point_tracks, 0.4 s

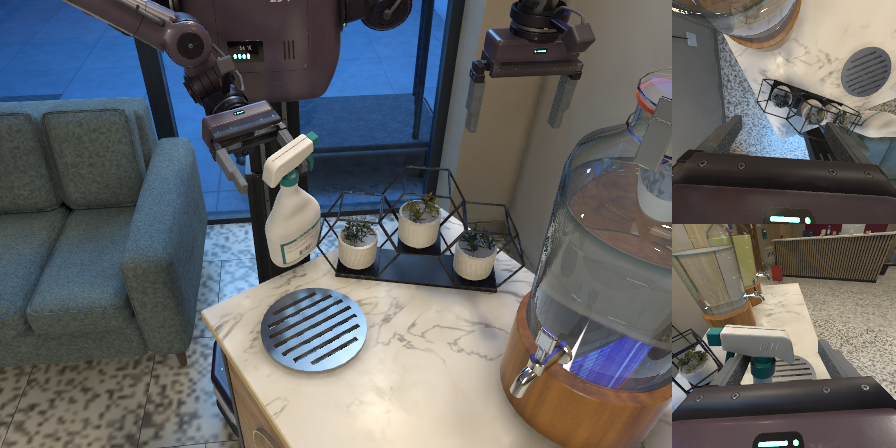R -95 -75 775, 53 75 -39, -82 35 -45, 90. L 248 -145 731, -1 78 63, -99 6 -9, 110. Camera 680, 0 -78 -63
0: (233.3, 117.4, 0.821)
1: (302.0, 161.0, 0.800)
2: (236.9, 183.9, 0.750)
10: (534.1, 32.3, 0.655)
11: (467.7, 121.0, 0.725)
12: (557.6, 116.6, 0.737)

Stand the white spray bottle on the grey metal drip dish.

0: (233.3, 117.4, 0.818)
1: (302.0, 161.6, 0.796)
2: (236.5, 184.5, 0.747)
10: (534.0, 33.3, 0.655)
11: (467.6, 122.1, 0.724)
12: (557.6, 117.6, 0.736)
